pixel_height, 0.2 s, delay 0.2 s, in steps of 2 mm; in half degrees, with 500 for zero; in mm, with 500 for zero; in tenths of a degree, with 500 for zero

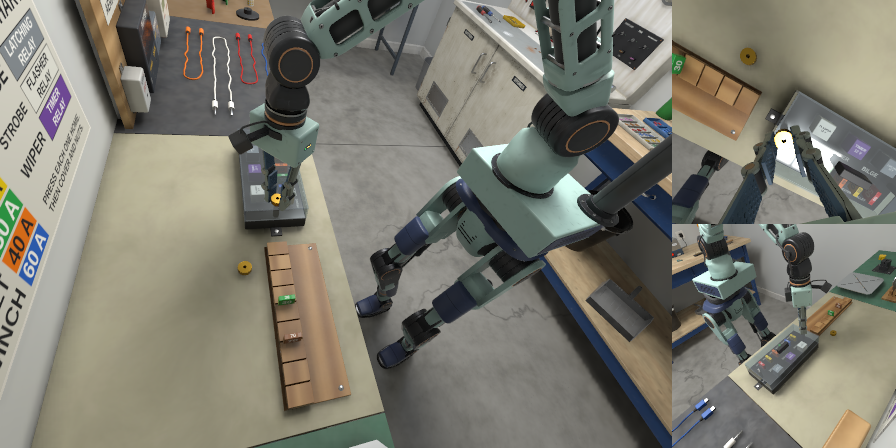R -16 474 435, 1 100 0, -86 0 52, 22. Base. Camera 1445, 17 77 62, 98 -21 0

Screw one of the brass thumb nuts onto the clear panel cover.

R277195486500500500515 B500500500
